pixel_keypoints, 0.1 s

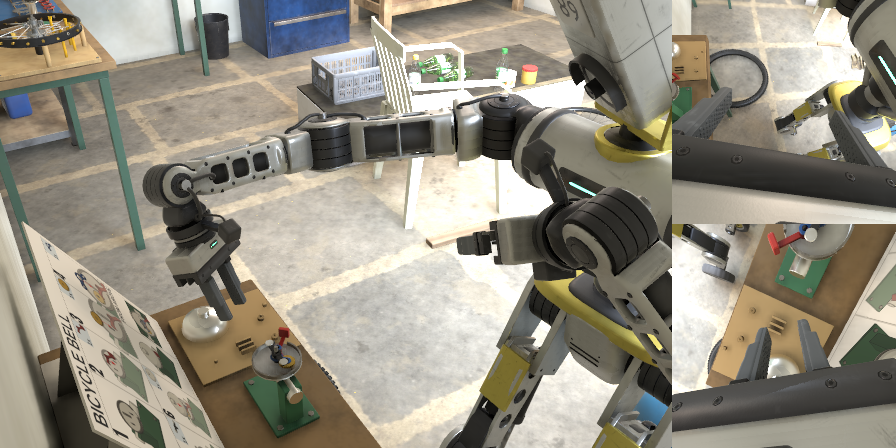R -162 124 1007, 35 86 37, -39 50 -78, 31. L 210 19 780, -14 6 99, 98 -11 14, 110. Camera 1621, -1 -83 -56

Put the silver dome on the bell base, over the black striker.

R357517509394597519379630514 L722515500
